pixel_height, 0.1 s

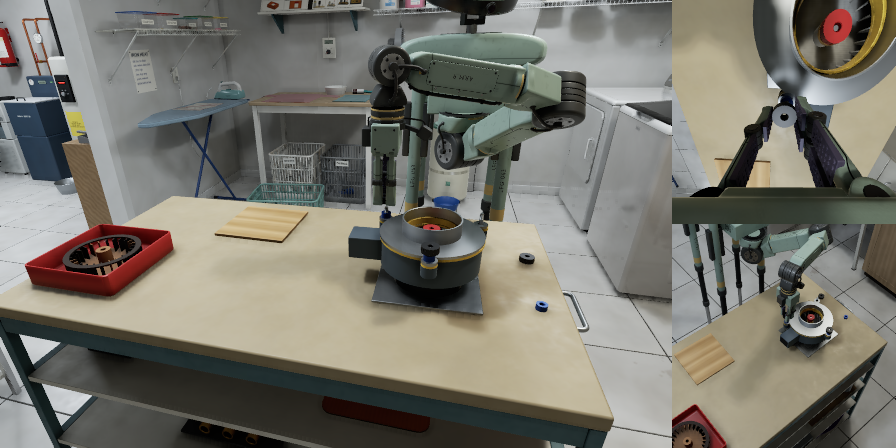R 93 293 773, 0 100 1, -22 1 -98, 27. Base. Camera 456, -1 42 91, 100 3 0

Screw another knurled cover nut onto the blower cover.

R386193164500495500490 B500500500
